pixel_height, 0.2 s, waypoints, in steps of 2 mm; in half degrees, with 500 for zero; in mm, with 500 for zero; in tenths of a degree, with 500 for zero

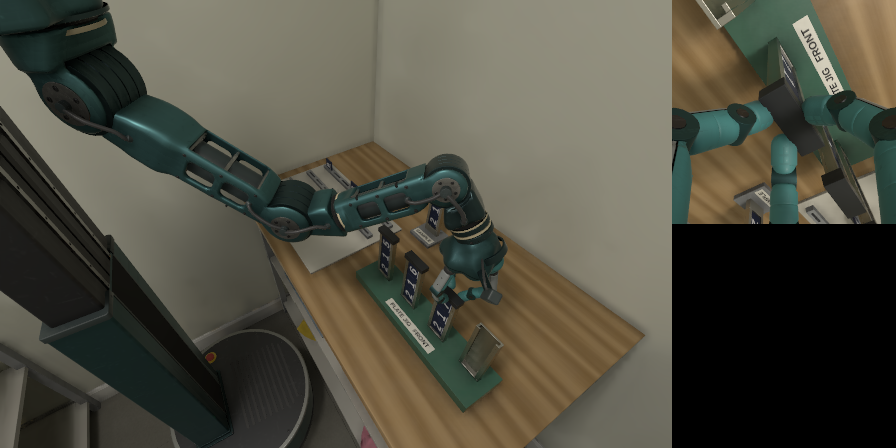R 197 519 346, -5 100 0, -86 -5 51, 20, tips 0 -17 149, 19 11 151, -14 8 149. Base. Camera 1551, -3 69 72, 100 5 0

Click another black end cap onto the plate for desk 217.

R452292514500500500485t500505498i486492493m509494495 B500500500
